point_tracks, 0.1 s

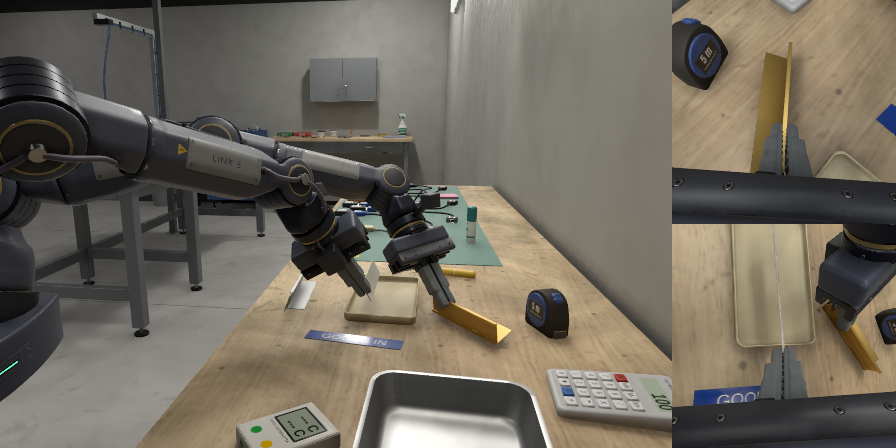R 41 99 814, 52 70 50, 85 -46 -26, 0. L 180 125 846, 39 85 -35, -88 24 -41, 3. Camera 343, 0 -98 -22
0: (320.5, 233.7, 0.755)
1: (355.2, 287.9, 0.817)
2: (366.2, 282.5, 0.812)
10: (411.4, 236.5, 0.888)
11: (438.2, 300.8, 0.841)
12: (449.2, 296.7, 0.850)

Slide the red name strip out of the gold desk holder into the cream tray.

0: (321.2, 245.3, 0.784)
1: (362.1, 293.6, 0.842)
2: (371.9, 287.3, 0.837)
10: (411.1, 238.9, 0.889)
11: (438.5, 303.0, 0.842)
12: (448.0, 299.4, 0.851)
